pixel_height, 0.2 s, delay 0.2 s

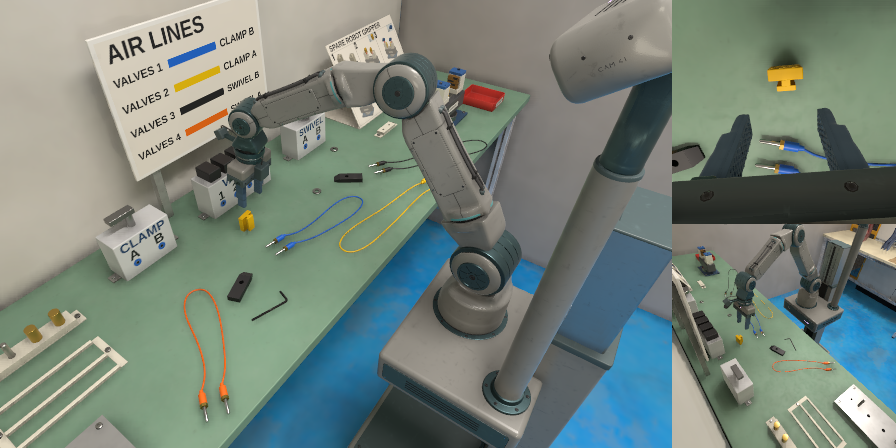R -215 686 885, -13 99 7, 48 0 88, 54. Base. Camera 810, 0 66 75, 100 0 0

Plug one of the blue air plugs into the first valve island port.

R245206074500504500500 B500500500
